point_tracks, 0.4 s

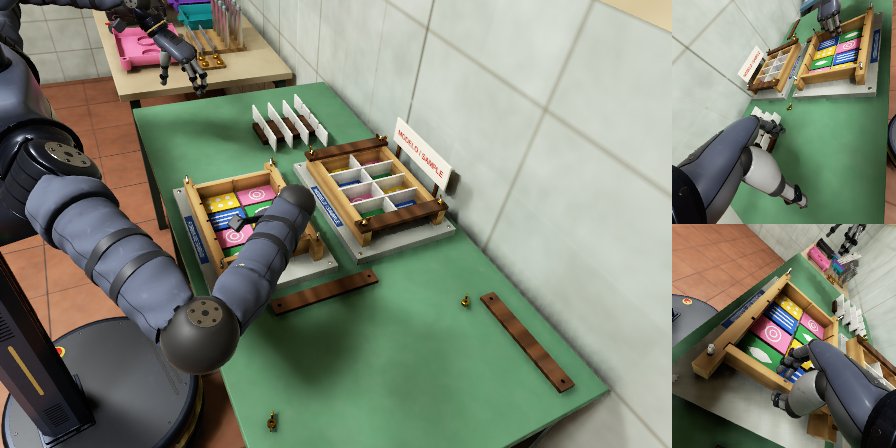R -145 57 1015, -7 77 64, -44 -60 67, 25, tips 15 27 124, 24 67 125, 6 67 125, -10 40 65, -22 40 59. L -410 -370 1261, -8 73 68, -95 -27 18, 96, tips 15 9 124, 24 -102 125, 6 -102 125, -10 -41 66, -21 -39 60. Base. Camera 801, 9 -73 -68
0: (266.4, 205.2, 0.939)
1: (271.3, 256.2, 1.000)
2: (264.1, 242.9, 1.031)
3: (0.015, 0.027, 0.124)
4: (0.024, 0.067, 0.125)
5: (0.006, 0.067, 0.125)
6: (-0.010, 0.040, 0.065)
7: (-0.022, 0.040, 0.059)
10: (174.2, 39.7, 1.179)
11: (161.9, 79.7, 1.271)
12: (200.5, 89.1, 1.251)
13: (0.015, 0.009, 0.124)
14: (0.024, -0.102, 0.125)
15: (0.006, -0.102, 0.125)
16: (-0.010, -0.041, 0.066)
17: (-0.021, -0.039, 0.060)
base: (0.000, 0.000, 0.000)

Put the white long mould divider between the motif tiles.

0: (266.6, 198.0, 0.925)
1: (271.6, 250.2, 0.986)
2: (264.2, 236.7, 1.017)
6: (-0.010, 0.040, 0.066)
7: (-0.022, 0.039, 0.059)
10: (182.3, 41.4, 1.188)
11: (173.0, 82.2, 1.277)
12: (204.5, 88.9, 1.264)
13: (0.015, -0.004, 0.124)
14: (0.024, -0.090, 0.126)
15: (0.006, -0.089, 0.125)
